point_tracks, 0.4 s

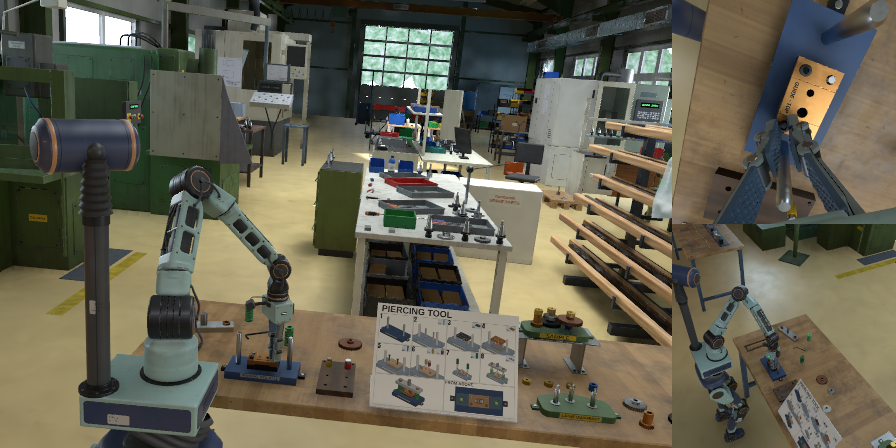R -187 398 1837, -7 97 25, -51 -25 82, 12. Base. Camera 906, 8 -97 -23
0: (275.6, 316.6, 1.807)
1: (276.1, 355.1, 1.824)
2: (271.6, 350.7, 1.850)
base: (0.000, 0.000, 0.000)

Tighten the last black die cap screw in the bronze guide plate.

0: (275.6, 316.0, 1.807)
1: (277.3, 355.5, 1.818)
2: (270.5, 349.1, 1.856)
